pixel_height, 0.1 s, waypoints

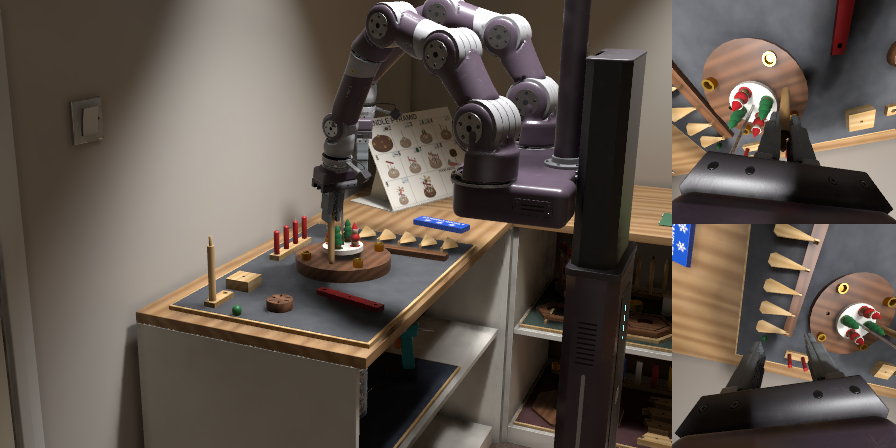R 68 496 2262, 0 100 0, 1 0 -100, 56. L -11 565 2007, -9 98 15, -82 1 -57, 15. Base. Camera 728, 0 28 96, 100 0 0

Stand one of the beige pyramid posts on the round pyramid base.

R361162232500501500500 L330218155500500500485
